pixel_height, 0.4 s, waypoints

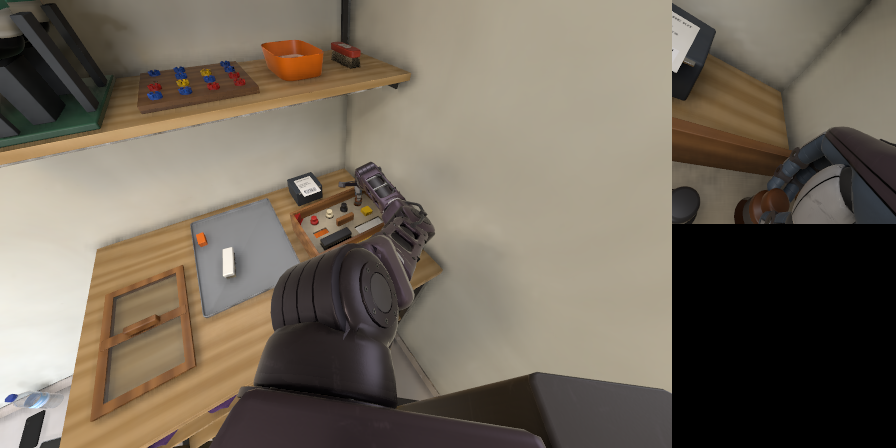R 87 584 658, 1 100 3, 4 -3 100, 14, tips 12 25 105, 20 52 106, 5 52 105, -8 36 47, -18 35 43. Base. Head -83 49. Camera 684, 0 75 66, 100 0 0

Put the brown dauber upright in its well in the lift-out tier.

R357195100500500500486t502514496i498491497m501495498r500500500l500499500 B500500500
